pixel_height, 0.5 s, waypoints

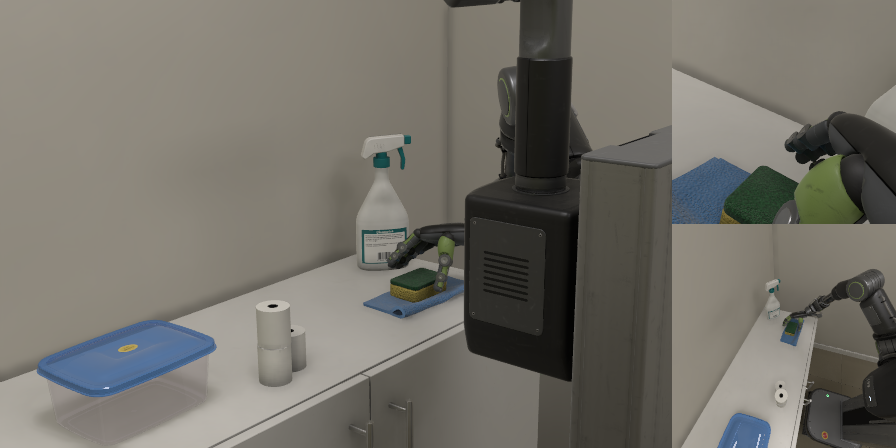R 131 559 1668, -48 84 -25, -78 -27 57, 83, tips 16 -2 113, 25 100 110, 6 103 114, -12 99 111, -29 97 91. Camera 607, -1 27 96, 100 3 0

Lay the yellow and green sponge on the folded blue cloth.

R422221147500500500500t500500500i500500500m500500500r500503499l500501500
